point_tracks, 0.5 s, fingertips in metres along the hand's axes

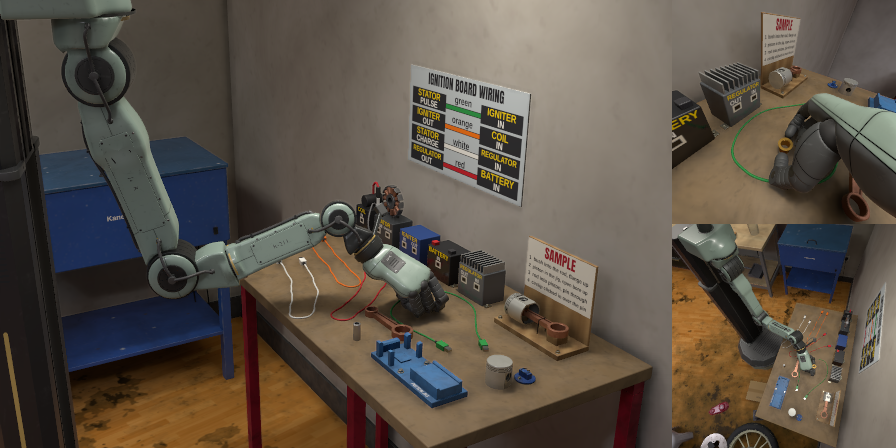R 183 171 1657, 35 73 58, 70 22 -69, 17, tips 22 31 128, 23 82 130, 8 52 88, -13 49 79. Base. Camera 734, 0 -94 -35
0: (406.0, 264.9, 1.586)
1: (416.2, 302.9, 1.669)
2: (430.2, 308.1, 1.644)
3 thumb: (0.022, 0.031, 0.128)
4 index: (0.023, 0.082, 0.130)
5 middle: (0.008, 0.052, 0.088)
6 ring: (-0.013, 0.049, 0.079)
base: (0.000, 0.000, 0.000)

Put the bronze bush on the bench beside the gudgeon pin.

0: (405.9, 264.8, 1.587)
1: (417.8, 303.5, 1.667)
2: (428.5, 307.5, 1.647)
3 thumb: (0.022, 0.036, 0.129)
4 index: (0.024, 0.075, 0.130)
5 middle: (0.008, 0.052, 0.089)
6 ring: (-0.013, 0.048, 0.080)
